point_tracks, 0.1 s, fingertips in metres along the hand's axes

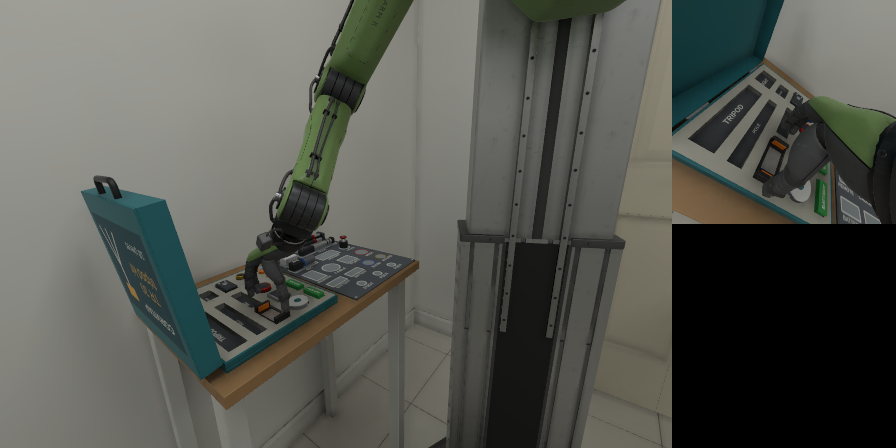R -135 145 607, 4 95 29, -76 -16 63, 83, tips 15 -2 124, 24 96 126, 7 96 125, -10 40 66. Base. Camera 1159, -6 -96 -27
0: (260.8, 239.0, 0.572)
1: (284.7, 303.8, 0.575)
2: (252.6, 287.8, 0.640)
3 thumb: (0.015, -0.002, 0.124)
4 index: (0.024, 0.096, 0.126)
5 middle: (0.007, 0.096, 0.125)
6 ring: (-0.010, 0.040, 0.066)
base: (0.000, 0.000, 0.000)

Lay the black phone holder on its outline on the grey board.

0: (260.9, 238.9, 0.573)
1: (284.7, 303.5, 0.576)
2: (252.7, 287.6, 0.641)
4 index: (0.023, 0.096, 0.125)
base: (0.000, 0.000, -0.002)
